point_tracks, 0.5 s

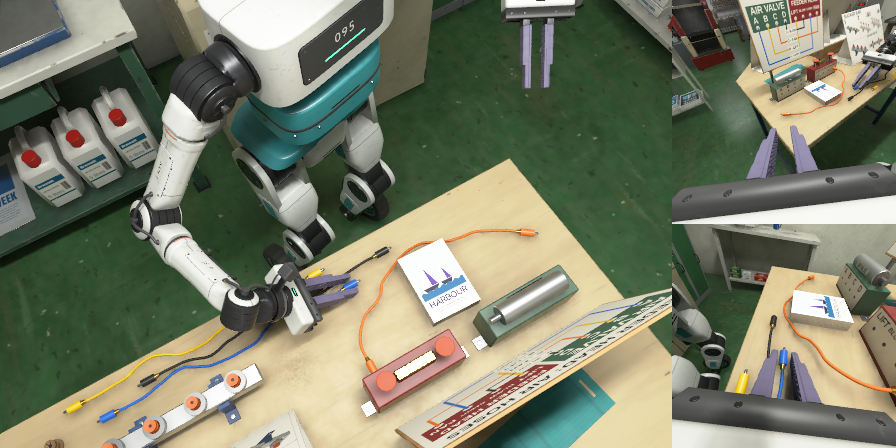R 22 127 1176, 73 -8 68, 46 79 -40, 23. L 393 -278 1135, 3 99 15, -100 2 7, 24. Base. Camera 1136, -7 -42 -91
0: (300.6, 295.1, 1.094)
1: (341.0, 276.4, 1.184)
2: (351.0, 294.2, 1.167)
10: (535.9, 17.9, 1.117)
11: (523.2, 81.8, 1.136)
12: (546.0, 81.0, 1.133)
base: (0.000, 0.000, 0.000)

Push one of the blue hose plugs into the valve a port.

0: (300.2, 295.2, 1.095)
1: (343.2, 281.1, 1.181)
2: (348.0, 289.5, 1.173)
10: (536.0, 17.9, 1.117)
11: (523.2, 81.8, 1.136)
12: (546.1, 81.0, 1.133)
